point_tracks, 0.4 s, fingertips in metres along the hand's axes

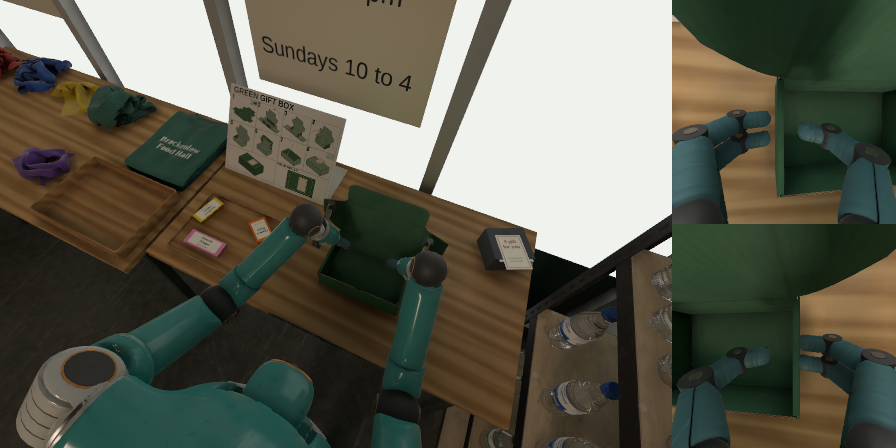R 194 130 883, 3 17 98, 92 37 -10, 27, tips 0 -22 129, 12 22 131, -12 22 130. L -7 49 932, 25 25 94, 89 33 -32, 26, tips 0 22 130, 12 -21 131, -12 -21 130. Base. Camera 904, 2 -56 -83
0: (415.6, 269.5, 0.765)
1: (398.3, 267.4, 0.885)
2: (414.4, 274.0, 0.881)
3 thumb: (0.000, -0.022, 0.129)
4 index: (0.012, 0.022, 0.131)
5 middle: (-0.012, 0.022, 0.130)
10: (320.5, 230.6, 0.820)
11: (339.9, 242.7, 0.925)
12: (325.7, 237.2, 0.940)
13 thumb: (0.000, 0.022, 0.130)
14 index: (0.012, -0.021, 0.131)
15 middle: (-0.012, -0.021, 0.130)
base: (0.000, 0.000, 0.000)

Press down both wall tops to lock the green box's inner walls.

0: (411.3, 267.0, 0.771)
1: (392.1, 265.3, 0.891)
2: (408.0, 272.1, 0.889)
10: (324.9, 232.1, 0.822)
11: (345.2, 245.8, 0.923)
12: (331.1, 240.4, 0.941)
13 thumb: (0.000, 0.023, 0.130)
14 index: (0.012, -0.022, 0.130)
